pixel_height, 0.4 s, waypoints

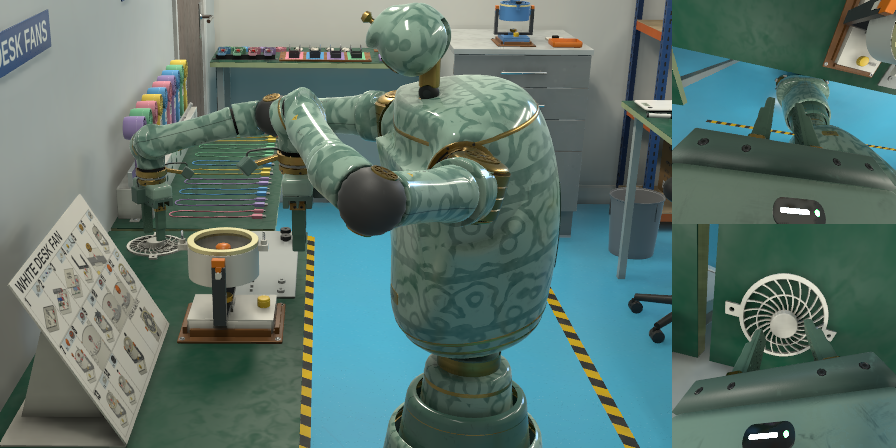R -410 777 2124, 0 100 -1, 59 -1 -81, 55. L -55 565 1513, 1 100 1, 1 -1 100, 26. Base. Camera 807, 0 33 94, 100 -1 0

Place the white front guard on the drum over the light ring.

R154238013501501500500 L298239242 B500500500
